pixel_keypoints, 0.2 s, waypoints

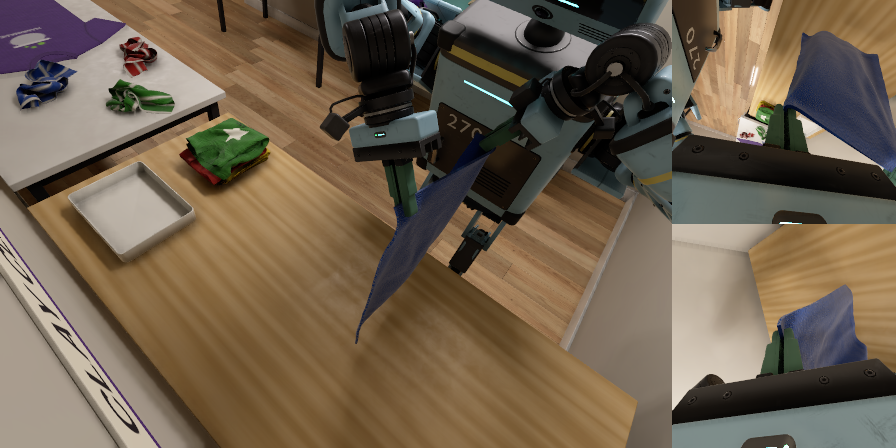R 98 -25 504, 24 92 31, -68 -7 73, 3. L 262 -141 611, -42 27 86, -51 72 -47, 3. Base. Camera 844, 10 -62 -78

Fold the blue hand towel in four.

R552344501574473504563472497 L719316500650384498655368502 B500500500
